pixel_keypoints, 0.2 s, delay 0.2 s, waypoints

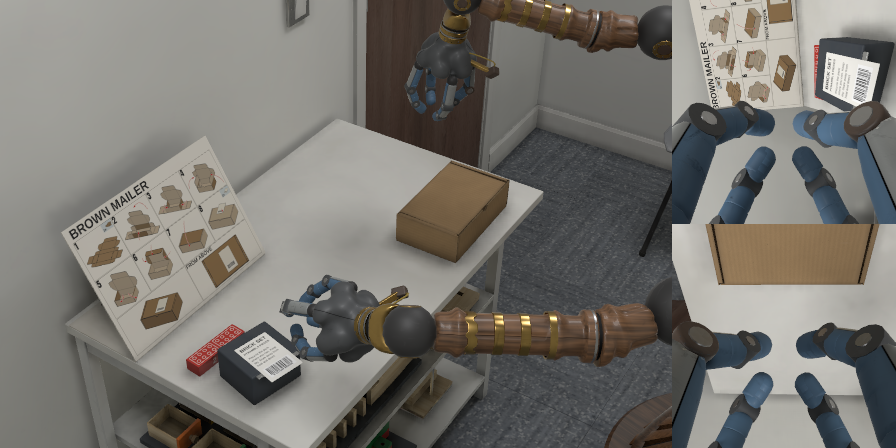R 219 -263 2263, -14 73 67, -97 3 -24, 37, tips 0 -28 178, 28 0 179, 0 28 178, -28 0 179. L -57 159 1763, -60 -1 80, 75 35 56, 30, tips 0 25 179, 25 0 179, 0 -25 179, -25 0 179. Base. Camera 1445, -1 -80 -60

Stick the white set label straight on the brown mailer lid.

R607277510610344510583344509t500500499i500500500m500500500r500500500 L507669513476664511457653513t500500500i500500500m500500500r500500500 B500500500
